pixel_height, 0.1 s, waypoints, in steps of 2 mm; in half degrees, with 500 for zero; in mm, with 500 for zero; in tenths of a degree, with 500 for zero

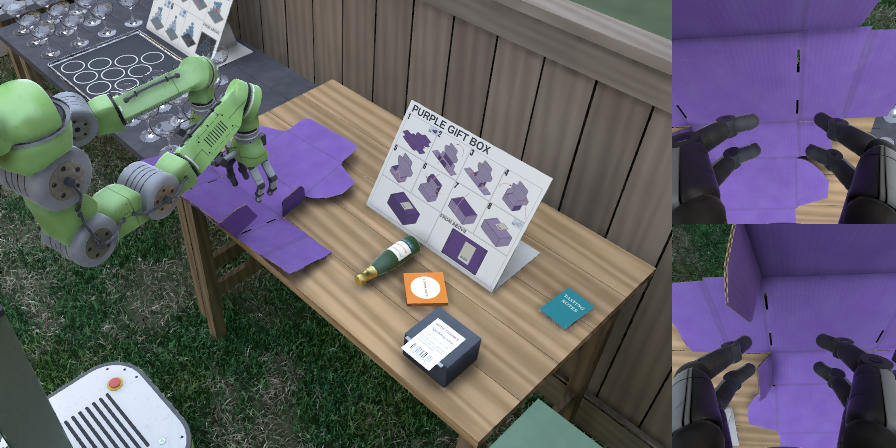R -209 1125 1317, 0 100 0, -73 1 69, 70, tips 18 -43 146, 18 43 145, -18 43 146, -18 -43 145. L -325 1140 1453, 2 100 0, -68 1 74, 56, tips 18 40 142, 18 -33 133, -18 -34 134, -18 33 134. Base. Camera 2033, 0 69 72, 100 0 0

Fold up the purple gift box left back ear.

R247186449500497500499t500499500i500500500m500500500r500501500 L207151448500525497493t500494491i500502497m500503496r500498496 B500500500
